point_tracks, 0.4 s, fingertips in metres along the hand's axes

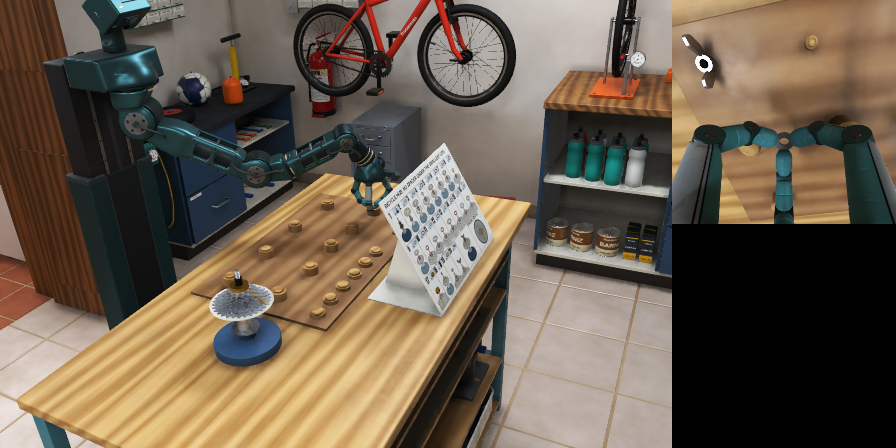R 106 -48 1865, 7 89 44, -93 22 -29, 17, tips 0 -17 136, 15 8 136, -15 8 136. Base. Camera 849, -7 -89 -45
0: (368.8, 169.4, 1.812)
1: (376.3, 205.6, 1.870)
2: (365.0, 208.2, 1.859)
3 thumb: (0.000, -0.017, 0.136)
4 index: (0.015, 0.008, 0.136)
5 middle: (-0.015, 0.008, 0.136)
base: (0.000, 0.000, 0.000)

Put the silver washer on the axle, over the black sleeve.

0: (369.4, 168.9, 1.718)
1: (374.7, 207.7, 1.773)
2: (367.3, 208.9, 1.769)
3 thumb: (0.000, -0.015, 0.135)
4 index: (0.010, 0.006, 0.133)
5 middle: (-0.010, 0.005, 0.133)
